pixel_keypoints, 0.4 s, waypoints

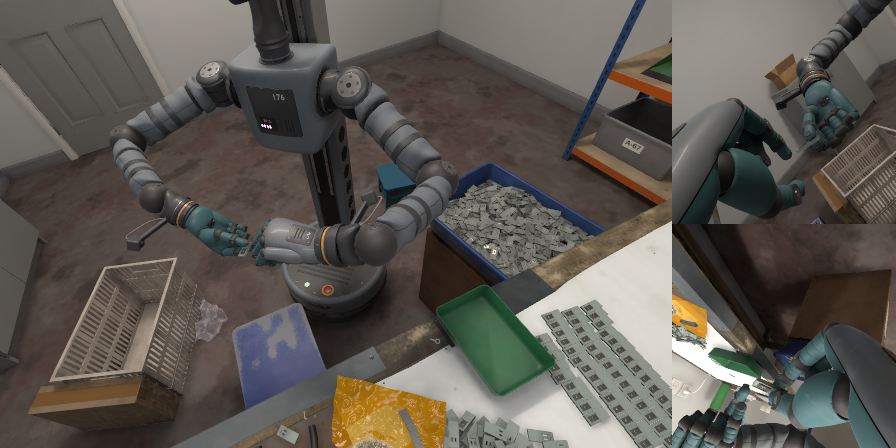R -180 42 658, 85 9 -52, 35 64 69, 0, tips 15 40 124, 16 54 126, 6 45 63, -10 43 56, -22 42 51. L -120 53 608, -48 44 75, 83 50 24, 13, tips 15 -25 124, 16 -64 126, 7 -44 74, -10 -40 66, -21 -39 59. Camera 626, -12 -66 -74

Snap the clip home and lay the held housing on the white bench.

R370522504404523495411534500t502512496i502488496m500500500r500499500l500500500 L470506512439546502427534498t500496500i500501500m500500501r500500501l500500501
